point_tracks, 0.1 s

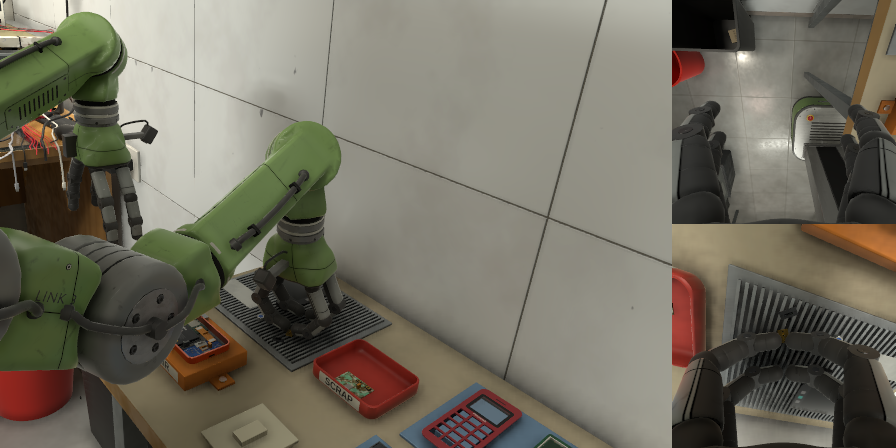R -53 142 804, -5 87 48, -88 -27 39, 3, tips 19 -9 131, 18 10 131, -18 9 130, -18 -9 130. L -359 -11 888, -10 91 40, 68 36 -65, 126, tips 18 74 147, 18 -74 147, -18 -74 147, -18 74 147. Base. Camera 1205, 10 -91 -40
0: (298.9, 251.4, 0.746)
1: (303.9, 327.2, 0.799)
2: (289.8, 321.6, 0.808)
3: (0.019, -0.009, 0.131)
4: (0.018, 0.010, 0.131)
5: (-0.018, 0.009, 0.130)
6: (-0.018, -0.009, 0.130)
10: (97.7, 140.4, 0.840)
11: (123.5, 233.1, 0.841)
12: (84.1, 200.0, 0.935)
13: (0.018, 0.074, 0.147)
14: (0.018, -0.074, 0.147)
15: (-0.018, -0.074, 0.147)
16: (-0.018, 0.074, 0.147)
base: (0.000, 0.000, 0.000)

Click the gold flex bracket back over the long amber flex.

0: (298.7, 252.4, 0.746)
1: (303.8, 328.0, 0.800)
2: (289.6, 322.4, 0.809)
4: (0.018, 0.009, 0.130)
10: (97.8, 140.5, 0.840)
11: (123.6, 233.2, 0.841)
12: (84.2, 200.0, 0.935)
